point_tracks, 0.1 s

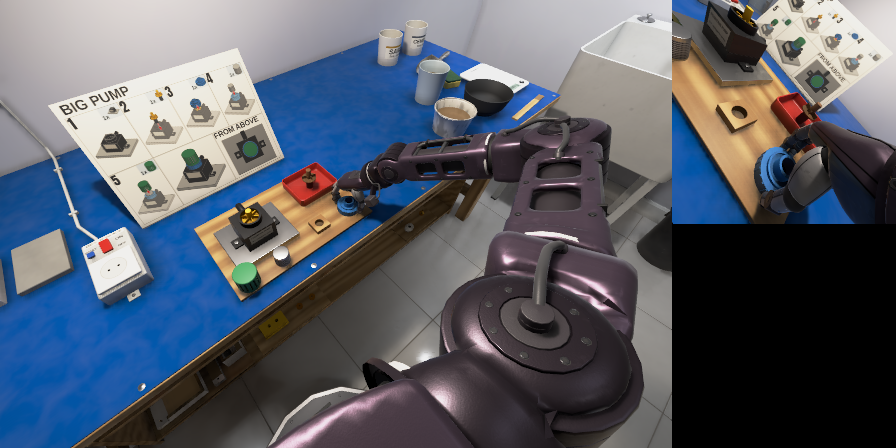R 32 -50 732, 0 60 80, -82 -45 34, 51, tips 13 8 105, 20 71 105, 5 71 105, -9 33 53, -18 33 48. Base. Camera 579, 0 -60 -80
0: (349.7, 168.1, 0.636)
1: (359.4, 209.4, 0.720)
2: (336.2, 197.5, 0.744)
3: (0.013, 0.008, 0.105)
4: (0.020, 0.071, 0.105)
5: (0.005, 0.071, 0.105)
6: (-0.009, 0.033, 0.053)
7: (-0.018, 0.033, 0.048)
base: (0.000, 0.000, 0.000)

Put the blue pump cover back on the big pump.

0: (349.3, 163.0, 0.625)
1: (357.4, 203.8, 0.712)
2: (338.1, 195.5, 0.729)
3: (0.014, 0.025, 0.103)
4: (0.019, 0.062, 0.105)
5: (0.005, 0.060, 0.103)
6: (-0.009, 0.033, 0.052)
7: (-0.017, 0.033, 0.047)
